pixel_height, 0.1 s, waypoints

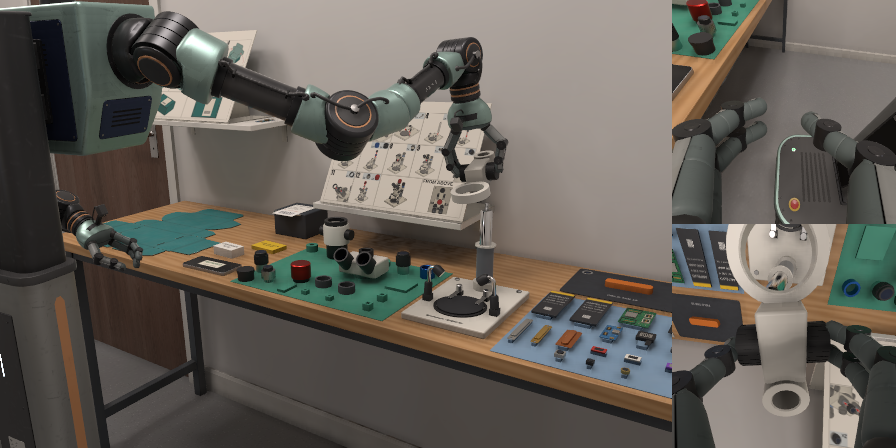R 291 254 1316, 20 97 9, -86 13 49, 69, tips 0 -44 145, 12 42 147, -12 42 146. L -498 465 1389, 77 47 -43, -48 0 -88, 30, tips 0 24 145, 12 -23 146, -12 -23 146. Base. Camera 532, -1 27 96, 100 3 0

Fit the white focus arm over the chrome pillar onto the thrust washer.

R490167283496511509485t500541488i500466492m500466492 L127261066500500500499t500500500i500500500m500500500 B500500500
